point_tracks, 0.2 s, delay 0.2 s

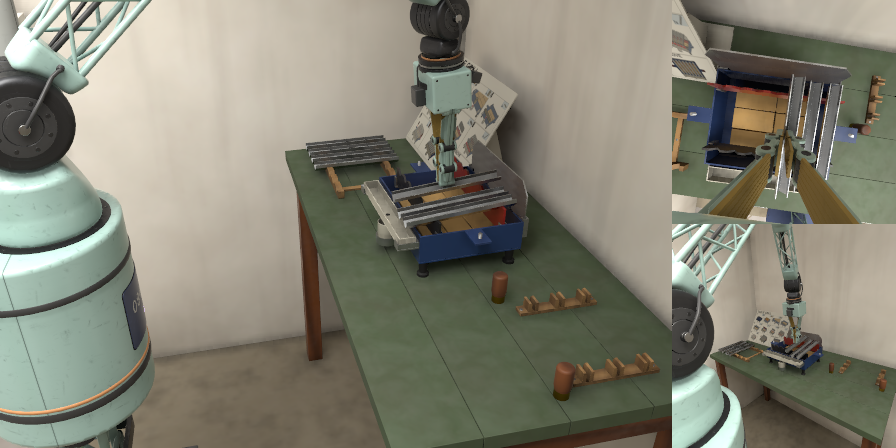R 235 -107 1441, 11 86 50, 22 47 -85, 4. Base. Camera 795, -3 -87 -49
0: (442.2, 121.2, 1.381)
1: (442.0, 171.1, 1.451)
2: (446.1, 175.6, 1.431)
base: (0.000, 0.000, 0.000)

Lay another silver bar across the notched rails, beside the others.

0: (442.7, 126.1, 1.386)
1: (442.8, 175.9, 1.455)
2: (446.2, 179.7, 1.438)
